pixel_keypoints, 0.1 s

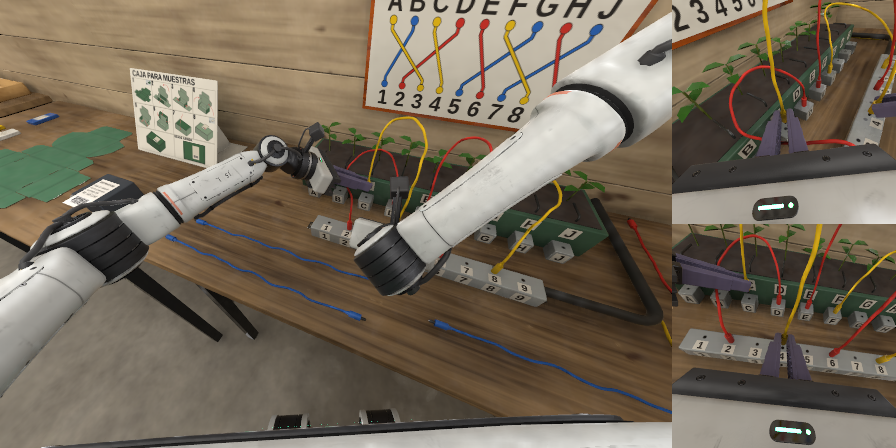R 131 16 495, 28 -9 96, 93 27 -25, 11. L 78 -108 602, 82 13 55, 31 71 -63, 11. Base. Camera 464, 0 -67 -74

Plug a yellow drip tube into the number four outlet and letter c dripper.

R556523501553508498562511504 L491423503529443509527437497 B500500500
